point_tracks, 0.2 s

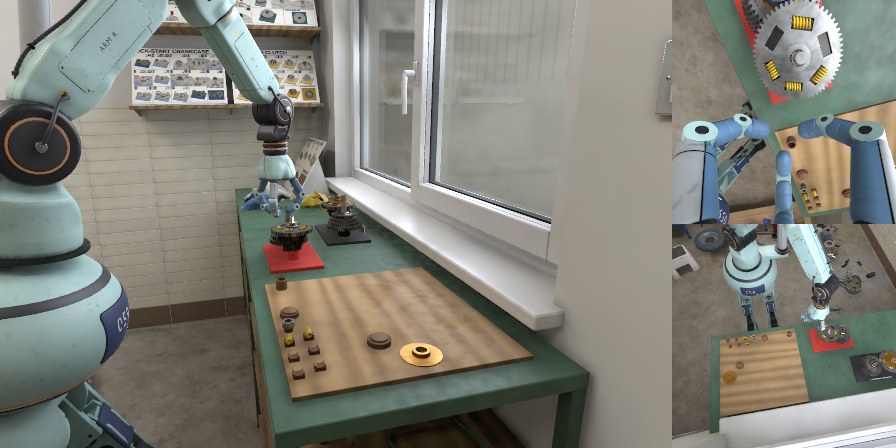R -142 -24 1069, 2 96 26, 84 13 -53, 35, tips 0 -26 133, 22 12 133, -22 12 132. Base. Camera 403, -2 -97 -26
0: (275.3, 165.3, 1.038)
1: (269.8, 212.3, 1.084)
2: (286.7, 214.8, 1.055)
3: (0.000, -0.026, 0.133)
4: (0.022, 0.012, 0.133)
5: (-0.022, 0.012, 0.132)
base: (0.000, 0.000, 0.000)

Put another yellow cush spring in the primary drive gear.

0: (274.8, 168.6, 0.978)
1: (268.0, 218.5, 1.022)
2: (287.6, 220.9, 0.996)
5: (-0.023, 0.013, 0.132)
